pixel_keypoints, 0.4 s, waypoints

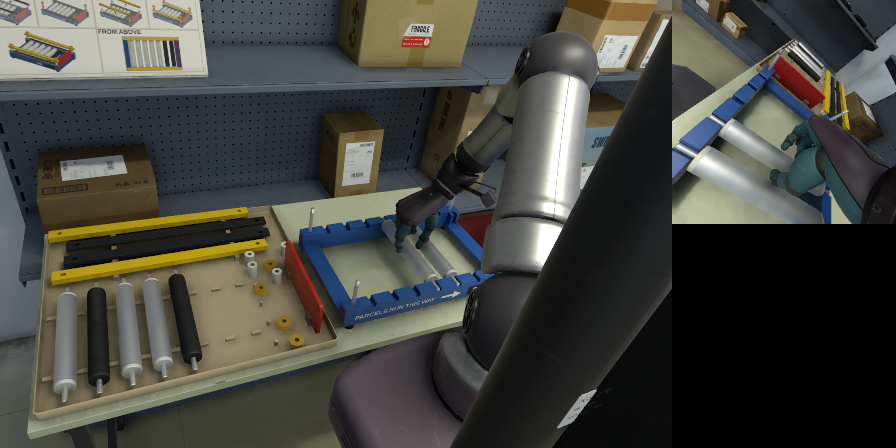R 163 48 1050, -13 79 60, -91 15 -39, 20, tips 15 23 125, 15 72 126, 6 45 64, -10 42 57, -22 41 52. Base. Camera 710, 13 -80 -59

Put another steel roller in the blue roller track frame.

R576447468571516468558519471t500501500i500500500m500499509r500499507l501497506 B500499500
